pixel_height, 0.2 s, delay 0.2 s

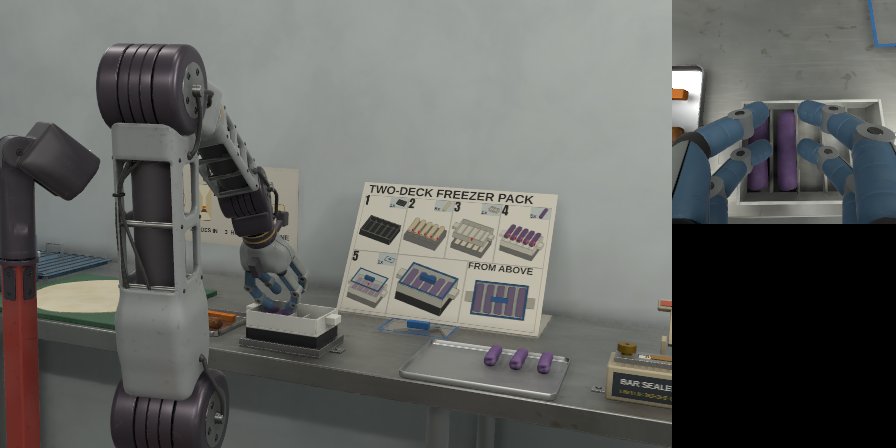R -88 347 1456, 23 81 54, 92 -1 -38, 22, tips 18 -19 147, 18 19 146, -18 19 146, -18 -19 146. Base. Camera 432, 0 14 99, 100 -3 0

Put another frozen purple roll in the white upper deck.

R289288100500500500503t500499500i500501500m500502500r500498500 B500500500
